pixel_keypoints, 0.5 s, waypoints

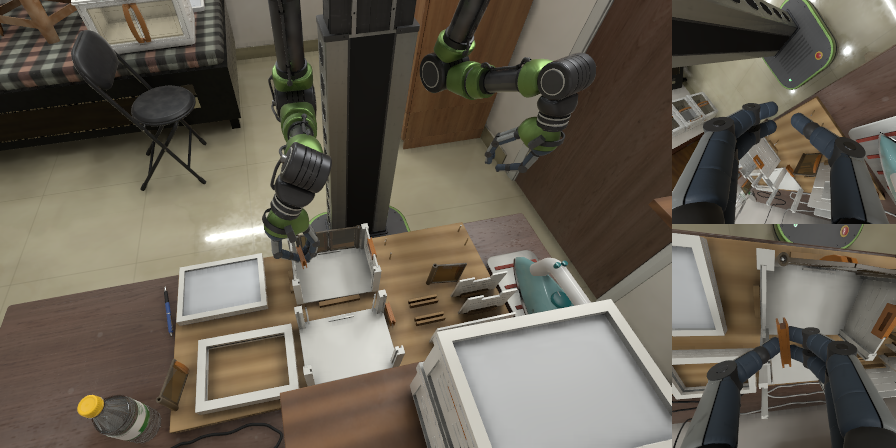R -78 70 810, 18 64 74, 92 -37 9, 2, tips 0 -10 143, 12 9 146, -12 9 146. L 392 -152 887, -45 36 82, 71 70 7, 14, tips 0 16 146, 12 -15 146, -12 -15 146. Base. Camera 842, -1 -60 -80

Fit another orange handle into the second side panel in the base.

R439487509451544506457541504t500529482i500473484m500473485 L703364500664414500653396500t500500500i500500500m500500500 B500500500
